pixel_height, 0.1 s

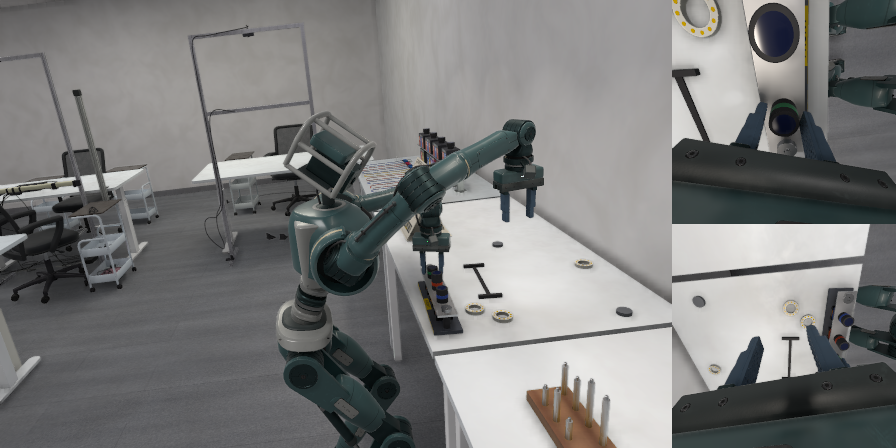R 419 418 1166, 1 100 1, -98 1 -19, 55. L 236 660 1399, -1 100 -1, -95 -1 32, 42. Base. Camera 747, -3 32 95, 99 11 0

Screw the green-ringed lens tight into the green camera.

R517214328 L432269088501446500500 B500500500
